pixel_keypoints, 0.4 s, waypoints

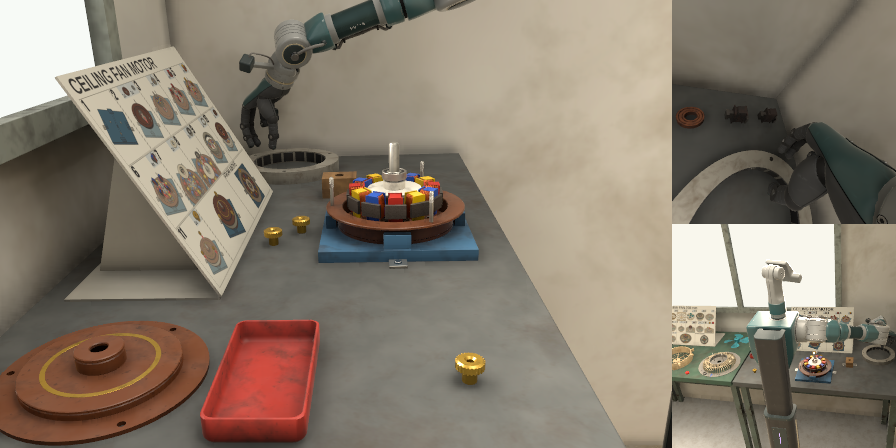R -154 -173 1312, 7 95 31, -72 -17 68, 44, tips 15 17 124, 24 77 125, 6 76 125, -10 40 66, -21 39 59. Base. Camera 332, -4 -94 -34

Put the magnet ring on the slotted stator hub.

R413293500432380503407377499t500500500i500500499m500500500r500500500l500500499 B500500500
